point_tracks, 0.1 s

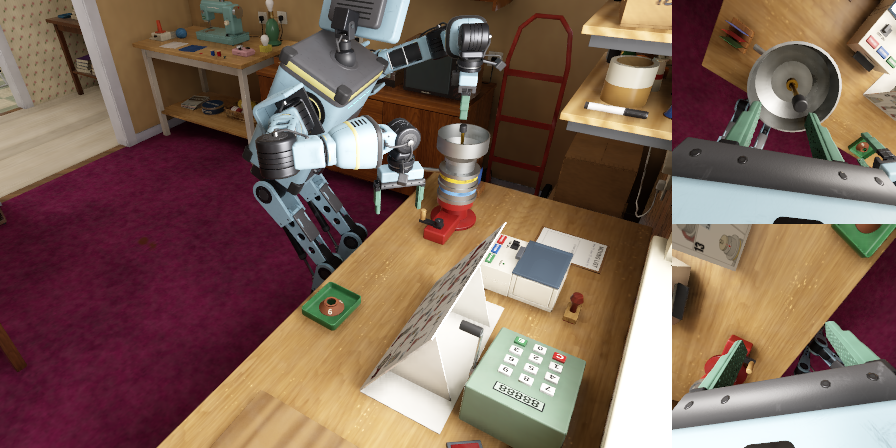R 168 -48 1292, 2 81 58, -98 12 -13, 102. L 375 -334 1401, 3 81 59, -22 58 -78, 58. Base. Camera 1687, -3 -81 -58
0: (399.4, 166.2, 1.222)
1: (418.5, 202.6, 1.300)
2: (374.9, 207.8, 1.284)
10: (468.0, 68.7, 1.330)
11: (462.5, 114.8, 1.370)
12: (462.8, 104.4, 1.431)
base: (0.000, 0.000, 0.000)

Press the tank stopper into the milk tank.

0: (399.5, 166.1, 1.222)
1: (418.6, 202.4, 1.300)
2: (375.0, 207.7, 1.284)
10: (470.3, 78.6, 1.332)
11: (462.9, 124.1, 1.373)
12: (466.9, 113.7, 1.431)
